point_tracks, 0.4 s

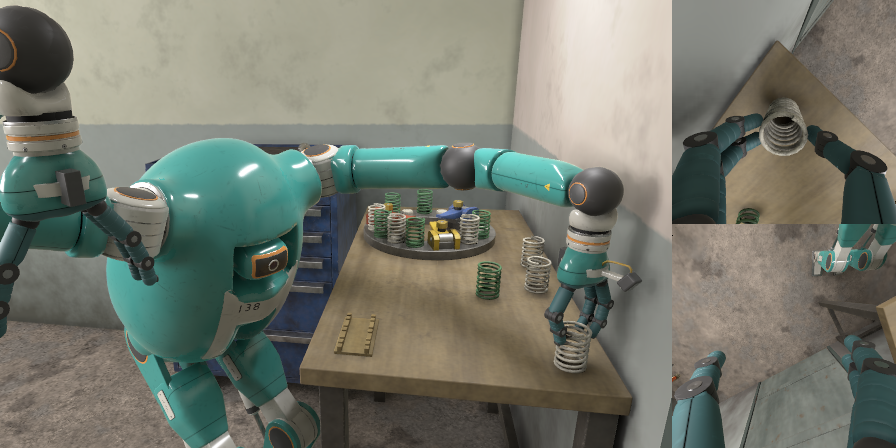R -265 71 499, 2 95 31, 63 -26 73, 126, tips 0 -75 146, 12 74 147, -12 74 147. L 388 174 795, 2 95 32, -89 16 -43, 46, tips 0 32 145, 12 -31 146, -12 -31 147. Base. Camera 1287, -2 -95 -31
0: (52.2, 177.9, 0.462)
1: (-5.3, 321.5, 0.446)
2: (141.8, 269.2, 0.553)
3: (0.000, -0.075, 0.146)
4: (0.012, 0.074, 0.147)
5: (-0.012, 0.074, 0.147)
10: (583.5, 261.9, 0.757)
11: (559.1, 335.2, 0.781)
12: (586.4, 324.7, 0.809)
13: (0.000, 0.032, 0.145)
14: (0.012, -0.031, 0.146)
15: (-0.012, -0.031, 0.147)
base: (0.000, 0.000, 0.000)

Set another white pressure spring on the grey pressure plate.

10: (583.8, 257.8, 0.756)
11: (563.7, 329.7, 0.784)
12: (582.6, 322.4, 0.804)
13: (0.000, -0.002, 0.132)
14: (0.012, -0.005, 0.139)
15: (-0.012, -0.004, 0.138)
